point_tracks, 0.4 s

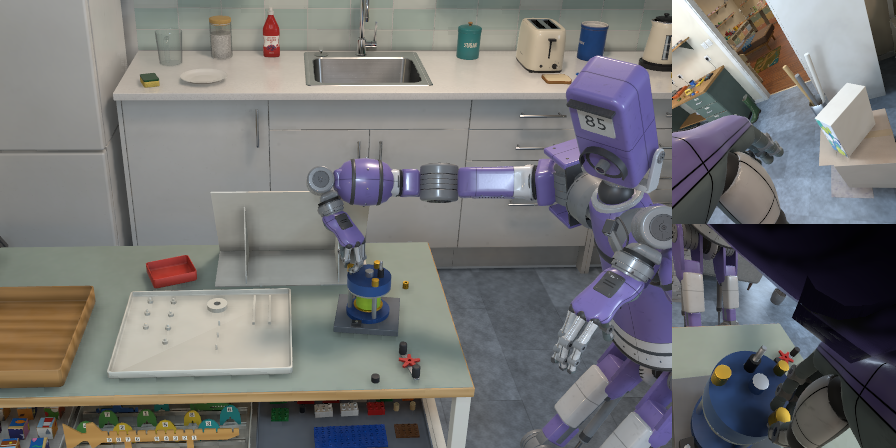R 36 102 1981, -1 88 47, 62 37 -69, 9, tips 15 35 124, 24 59 125, 7 59 125, -10 42 56. L 401 197 1293, -2 88 47, 83 -25 50, 96, tips 15 12 123, 21 -106 124, 4 -106 125, -13 -107 122. Base. Camera 1169, 2 -88 -47
0: (350.5, 221.1, 1.925)
1: (345.8, 261.7, 1.991)
2: (353.4, 266.5, 1.971)
3: (0.015, 0.035, 0.124)
4: (0.024, 0.059, 0.125)
5: (0.007, 0.059, 0.125)
6: (-0.010, 0.042, 0.056)
10: (595.8, 282.1, 1.238)
11: (606.8, 333.9, 1.323)
12: (558.5, 357.2, 1.264)
13: (0.015, 0.012, 0.123)
14: (0.021, -0.106, 0.124)
15: (0.004, -0.106, 0.125)
16: (-0.013, -0.107, 0.122)
base: (0.000, 0.000, 0.000)

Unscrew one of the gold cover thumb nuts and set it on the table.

0: (356.4, 211.9, 1.871)
1: (353.5, 254.3, 1.936)
2: (356.5, 258.3, 1.919)
3: (0.015, 0.046, 0.121)
4: (0.022, 0.055, 0.123)
5: (0.006, 0.055, 0.123)
6: (-0.010, 0.042, 0.057)
10: (596.3, 281.9, 1.237)
11: (607.2, 333.8, 1.322)
12: (558.9, 357.1, 1.264)
